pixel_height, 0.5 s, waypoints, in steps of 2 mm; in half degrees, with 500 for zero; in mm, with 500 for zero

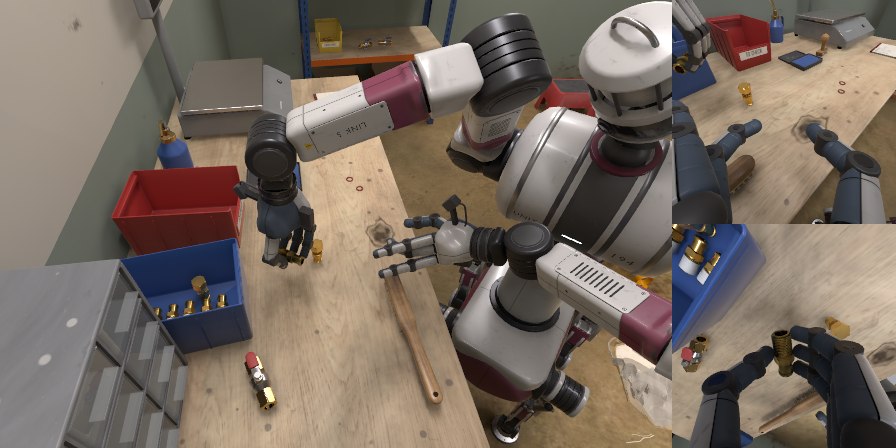R -92 556 453, 0 100 -1, 45 0 89, 19, tips 0 -20 144, 23 15 146, 0 18 146, -23 16 146. L 127 577 521, -77 38 52, 58 8 81, 50, tips 0 34 144, 23 -101 131, 0 -33 147, -23 -101 131. Camera 1575, -1 73 69, 100 1 0

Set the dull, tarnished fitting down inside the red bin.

R259193507501441500485t500509497i500496499m500493498r500497499 L402232499500500500501t500500500i500498498m500499500r500498498
